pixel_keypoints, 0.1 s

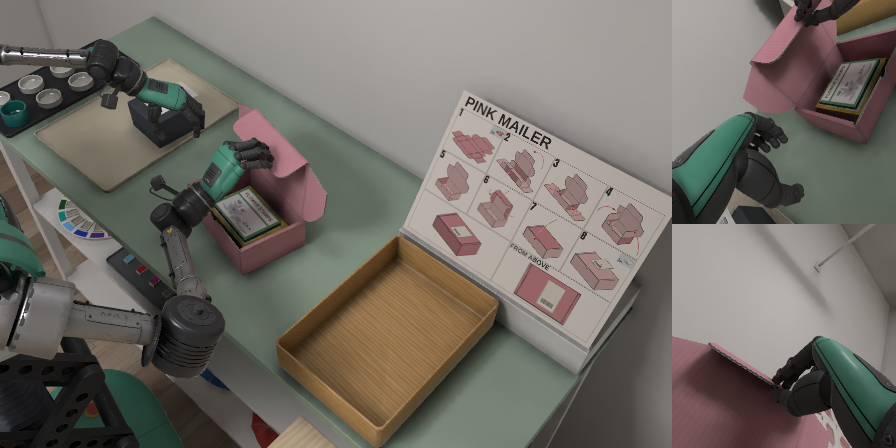R -148 -139 1373, 74 -25 63, 23 -78 -58, 2, tips 15 36 125, 23 52 126, 5 53 125, -13 51 122, -27 48 109. L -342 -198 1524, 8 65 75, -99 11 2, 60, tips 15 -10 125, 21 -84 125, 4 -85 125, -13 -85 122, -27 -87 109. Base. Camera 1947, 0 -66 -75

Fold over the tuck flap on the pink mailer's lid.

R378419514428404511430395514t500503499i500498500m500499500r500499500l500500500 L330298501327366501360360501t500500500i500500500m500500500r500500500l500500500 B500500500
